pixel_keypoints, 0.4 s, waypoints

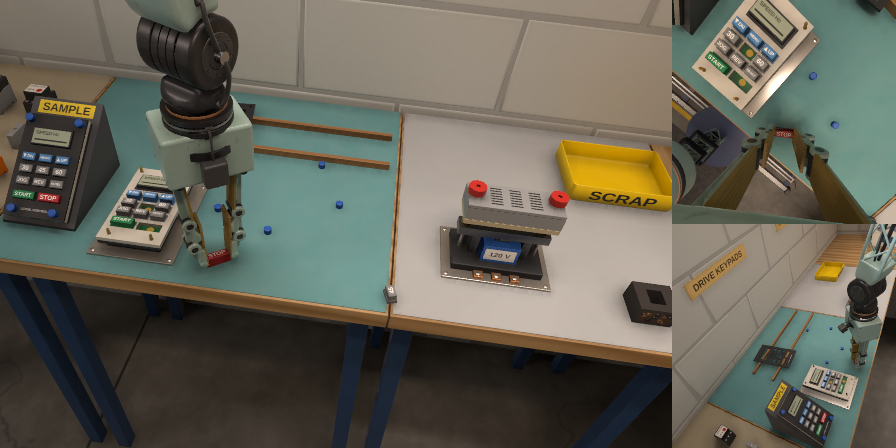R -191 34 852, -6 71 70, 89 -28 37, 35. Camera 669, 6 -71 -70

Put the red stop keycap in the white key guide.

R371437490364531493394517490
